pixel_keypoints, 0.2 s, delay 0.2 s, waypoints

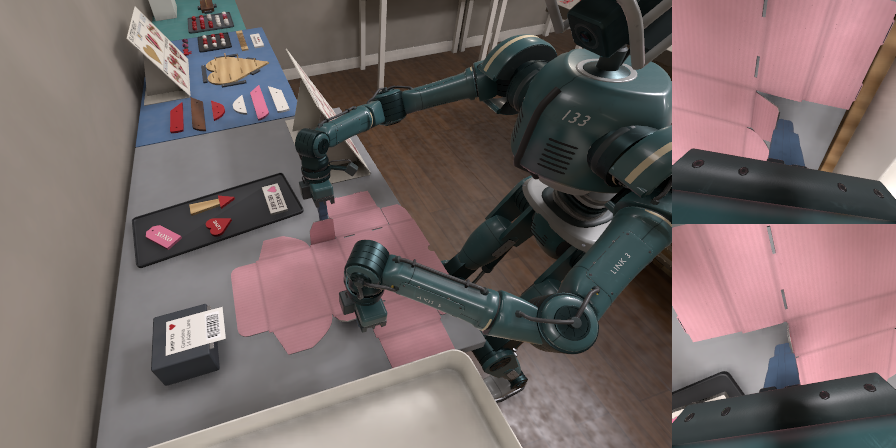R -32 -15 987, 11 80 59, 27 55 -79, 0. L 54 196 781, 2 63 77, 29 74 -61, 0. Base. Camera 756, -5 -70 -71

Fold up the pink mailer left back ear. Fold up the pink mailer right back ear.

R486452483492513474495521465 L521573536519614545516601542 B499500500
